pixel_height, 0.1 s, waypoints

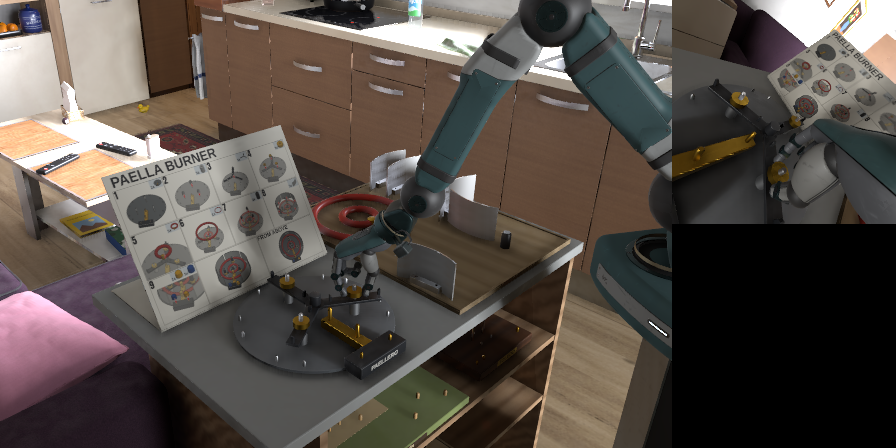R 40 687 1052, 0 100 0, -94 0 35, 11, tips 8 28 124, 23 64 125, 7 44 69. Base. Camera 751, 0 46 89, 100 -1 0

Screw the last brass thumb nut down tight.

R353288064500502500489t512514496i496487496m500500499 B500500500
